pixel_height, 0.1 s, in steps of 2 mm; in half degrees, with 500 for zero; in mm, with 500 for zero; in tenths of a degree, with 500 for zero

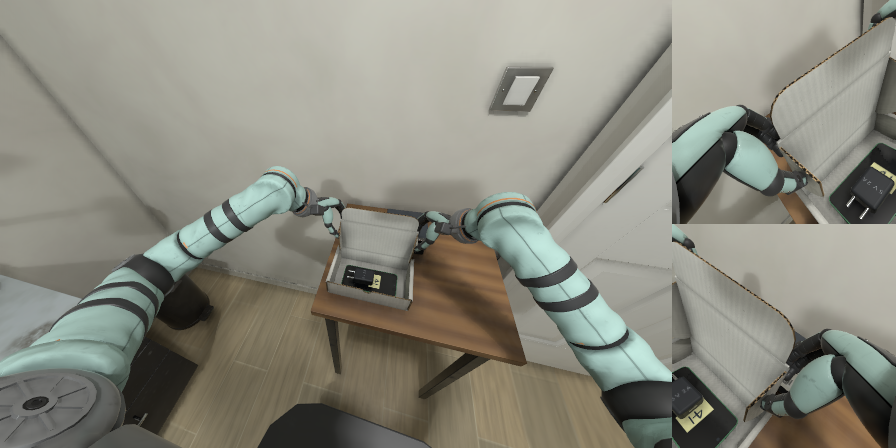R 171 411 344, -42 91 0, 3 2 100, 28, tips 11 19 105, 18 60 105, 4 59 105. L -4 412 392, 36 91 -22, -49 -1 -87, 28, tips 11 -19 105, 17 -59 105, 4 -59 106. Base. Camera 1353, -3 71 70, 100 4 0

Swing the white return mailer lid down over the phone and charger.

R414240471500500500499t503501500i500500500m500500500 L340228471500500500499t503500499i500499500m500500500 B500500500
